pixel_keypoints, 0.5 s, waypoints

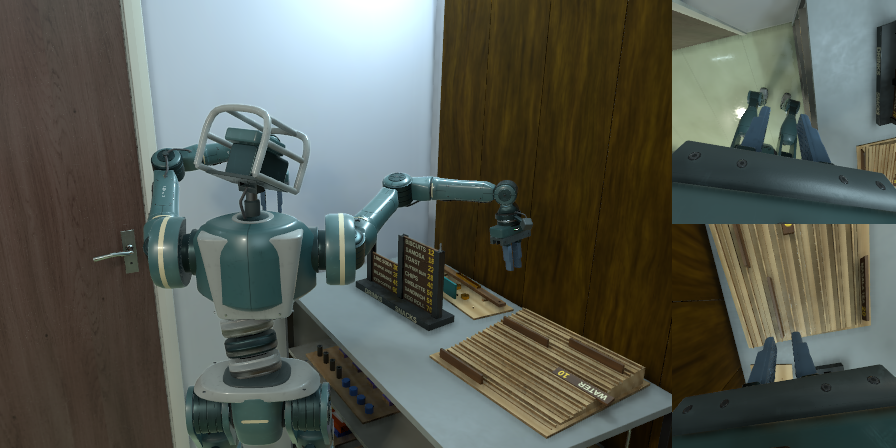R 500 115 1680, 16 96 21, -85 25 -47, 21. L -198 -44 1855, 1 95 32, 100 -2 1, 36. Base. Camera 918, -1 -95 -32

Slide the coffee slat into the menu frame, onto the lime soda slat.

R718565447732619452722629453 L434421500 B500500500
